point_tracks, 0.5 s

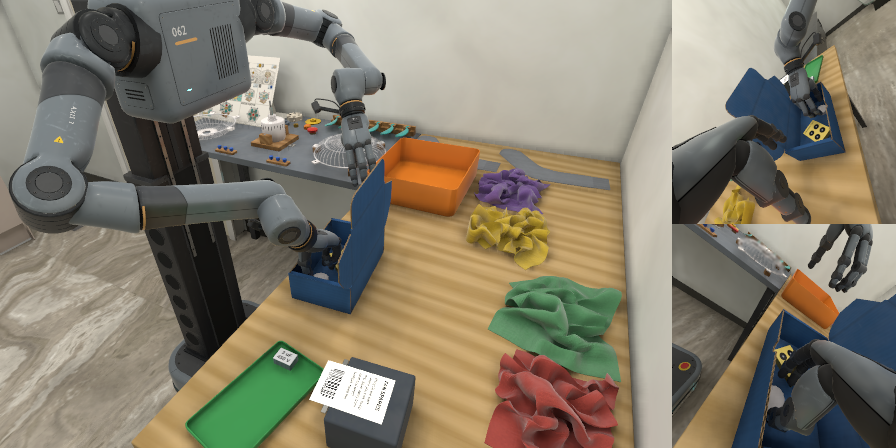R -37 102 929, 5 83 56, 62 -46 64, 43, tips 17 17 124, 26 77 125, 6 76 124, -13 40 66. L 52 -133 1034, 17 85 50, -8 -49 87, 93, tips 16 8 123, 29 -101 125, 6 -102 125, -17 -101 122. Base. Camera 639, -4 -83 -55
0: (314.7, 224.4, 0.862)
1: (309.4, 275.7, 0.909)
2: (327.4, 260.8, 0.949)
3: (0.017, 0.017, 0.124)
4: (0.026, 0.077, 0.125)
5: (0.006, 0.076, 0.124)
6: (-0.013, 0.040, 0.066)
10: (348.4, 124.1, 0.975)
11: (353.1, 162.1, 1.083)
12: (358.7, 179.2, 0.985)
13: (0.016, 0.008, 0.123)
14: (0.029, -0.101, 0.125)
15: (0.006, -0.102, 0.125)
16: (-0.017, -0.101, 0.122)
base: (0.000, 0.000, 0.000)

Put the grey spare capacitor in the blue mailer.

0: (309.9, 196.8, 0.810)
1: (303.5, 252.3, 0.859)
2: (324.7, 238.4, 0.896)
4: (0.027, 0.077, 0.125)
5: (0.006, 0.075, 0.124)
10: (348.3, 124.2, 0.975)
11: (353.1, 162.2, 1.083)
12: (358.6, 179.2, 0.985)
13: (0.016, 0.008, 0.124)
16: (-0.018, -0.102, 0.122)
